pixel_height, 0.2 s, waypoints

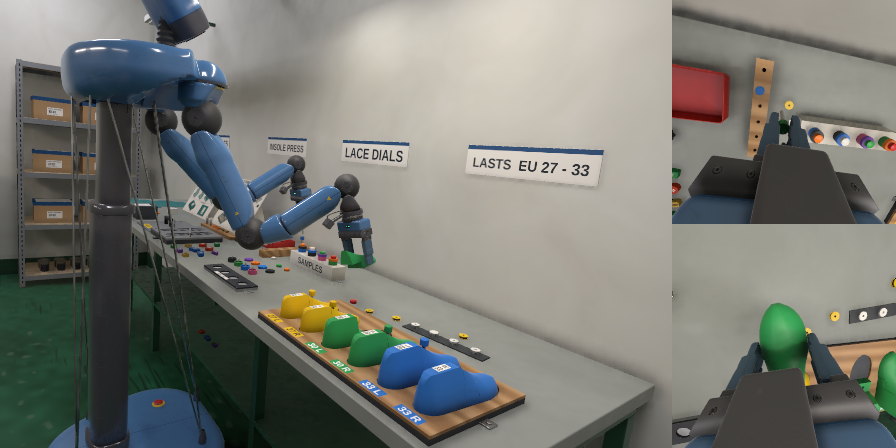R 99 298 1315, 27 96 0, 68 -19 -71, 65. L -113 263 1870, 21 98 7, 58 -6 -81, 16. Base. Camera 436, 1 15 99, 100 -9 0

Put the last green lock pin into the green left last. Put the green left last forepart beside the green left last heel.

R362263138498504503491 L303216173500500500484 B500500500
